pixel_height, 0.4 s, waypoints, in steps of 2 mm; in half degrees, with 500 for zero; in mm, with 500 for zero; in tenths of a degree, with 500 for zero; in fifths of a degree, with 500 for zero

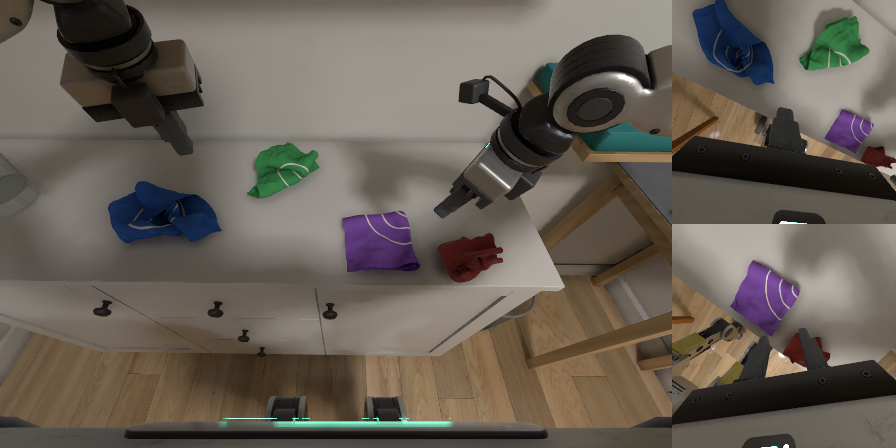R 178 325 279, -22 95 20, 66 0 75, 41. L -209 242 308, -4 98 19, 97 -1 26, 0. Base. Head 0 54. Camera 1286, 0 81 58, 100 0 0

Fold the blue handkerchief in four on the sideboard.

R409203480510500511500 L167085565517552502503
